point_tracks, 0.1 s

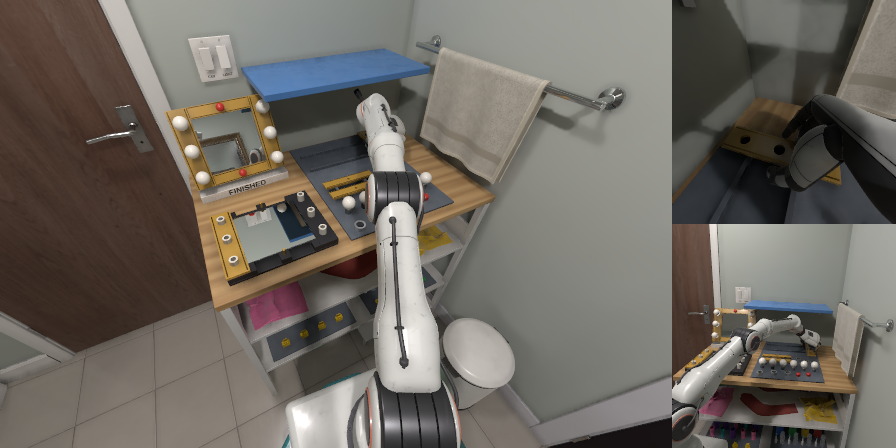R 170 -332 1107, -21 26 94, 90 -33 29, 41, tips 22 23 177, 21 110 178, 9 62 105, -14 57 94, -30 56 85. Base. Head -20 45. Camera 584, 0 -71 -71
0: (388.8, 123.1, 0.994)
1: (370.5, 142.9, 1.098)
2: (383.5, 139.3, 1.116)
3: (0.022, 0.023, 0.177)
4: (0.021, 0.110, 0.178)
5: (0.009, 0.062, 0.105)
6: (-0.014, 0.057, 0.094)
7: (-0.030, 0.056, 0.085)
base: (0.000, 0.000, 0.000)
head: (-0.342, 0.784)

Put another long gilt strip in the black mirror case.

0: (388.2, 124.1, 0.999)
1: (370.1, 143.6, 1.103)
2: (383.0, 140.0, 1.121)
7: (-0.030, 0.056, 0.084)
head: (-0.341, 0.784)
